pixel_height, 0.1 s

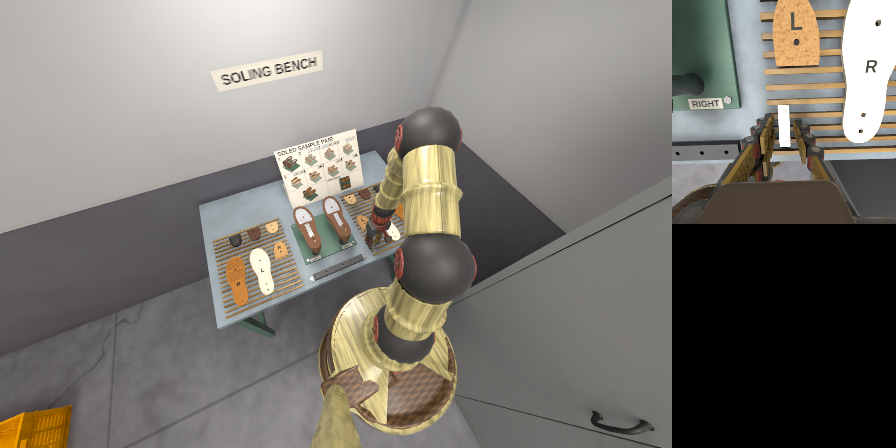R 175 936 484, 0 100 0, 91 0 42, 30. Base. Camera 957, 0 85 53, 100 0 0

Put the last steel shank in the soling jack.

R372242016500500500492 B500500500
